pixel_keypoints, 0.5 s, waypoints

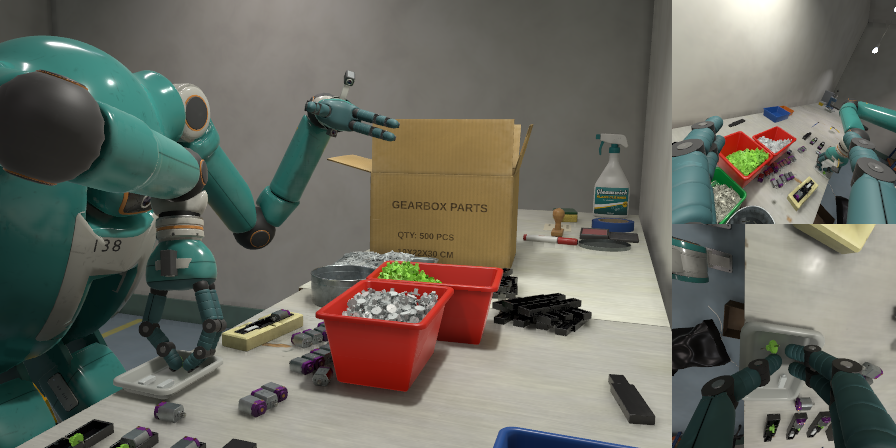R -189 167 827, 6 99 -13, 98 -8 -16, 4, tips 0 -11 143, 12 9 144, -12 12 146. L 27 -180 1139, 21 22 -95, -94 -23 -26, 126, tips 0 75 145, 12 -74 147, -12 -74 147. Camera 316, 0 -99 -16

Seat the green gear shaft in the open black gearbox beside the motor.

R346550498335695499362693497t500493502i500507503m500503501 L500335500
